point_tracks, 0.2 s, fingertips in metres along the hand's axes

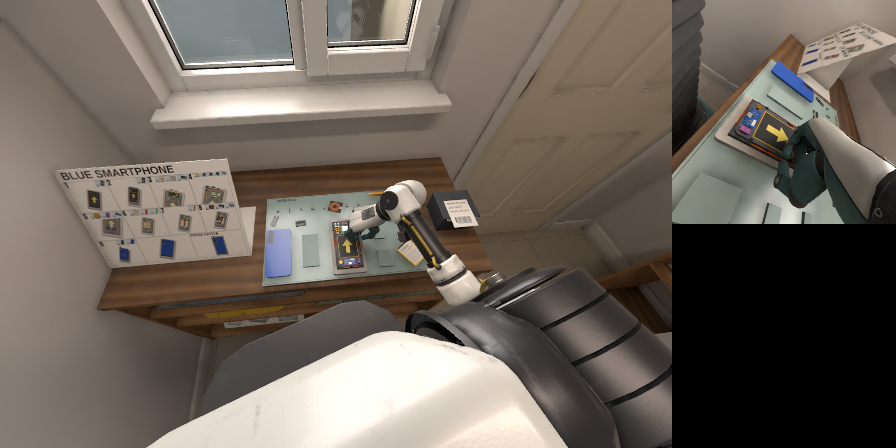R 75 46 767, -1 53 85, -100 1 -1, 0, tips 17 36 106, 19 57 107, 7 44 74, -9 40 66, -21 39 59. Base. Camera 708, 1 -53 -85
0: (362.8, 216.5, 0.665)
1: (362.0, 237.6, 0.767)
2: (355.6, 237.7, 0.767)
3 thumb: (0.017, 0.036, 0.106)
4 index: (0.019, 0.057, 0.107)
5 middle: (0.007, 0.044, 0.074)
6 ring: (-0.009, 0.040, 0.066)
7 little: (-0.021, 0.039, 0.059)
base: (0.000, 0.000, 0.000)

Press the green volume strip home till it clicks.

0: (366.5, 214.7, 0.655)
1: (371.0, 236.3, 0.758)
2: (353.0, 237.0, 0.756)
3 thumb: (0.015, 0.014, 0.112)
4 index: (0.015, 0.091, 0.112)
5 middle: (0.006, 0.043, 0.074)
